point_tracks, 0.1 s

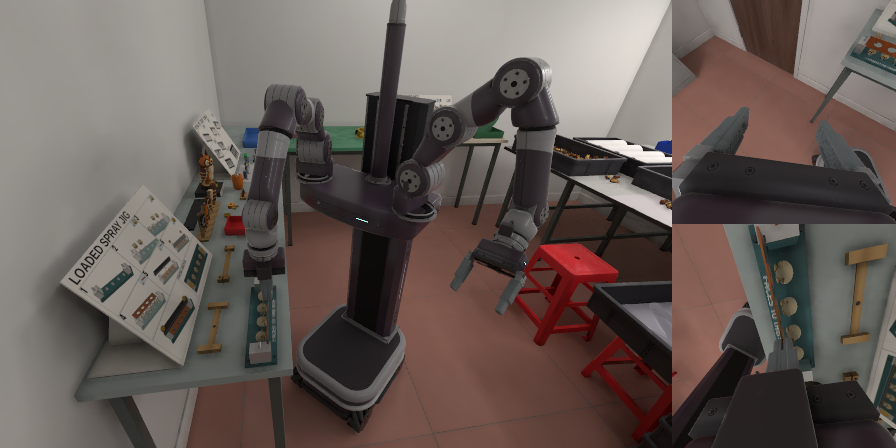R -174 174 809, -4 86 51, -98 5 -17, 1. L 304 154 687, -56 82 -12, -60 -31 74, 94. Base. Camera 650, 4 -86 -51
0: (262.8, 252.9, 0.748)
1: (270.6, 291.0, 0.811)
2: (262.1, 291.7, 0.807)
10: (504.0, 248.6, 0.701)
11: (452.9, 282.8, 0.729)
12: (502.1, 308.0, 0.645)
base: (0.000, 0.000, 0.000)

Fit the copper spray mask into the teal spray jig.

0: (263.0, 254.5, 0.751)
1: (270.5, 292.4, 0.813)
2: (262.5, 293.1, 0.810)
10: (504.0, 248.7, 0.701)
11: (453.0, 282.9, 0.729)
12: (502.2, 308.1, 0.645)
